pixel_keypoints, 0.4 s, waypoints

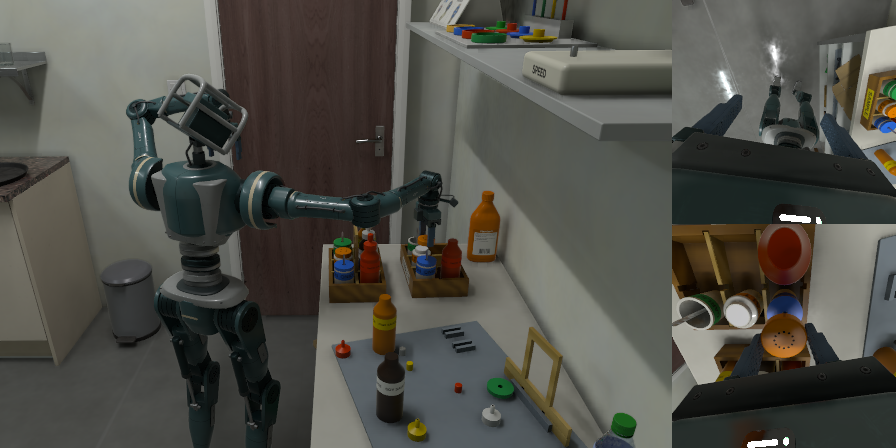R 307 51 1795, 1 91 41, 25 39 -89, 57. L -416 -259 1977, 1 91 41, 92 15 -35, 110. Base. Camera 982, -1 -91 -41

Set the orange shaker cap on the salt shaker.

R590477545584517540591529547 L386348500404398500374393500 B500500500
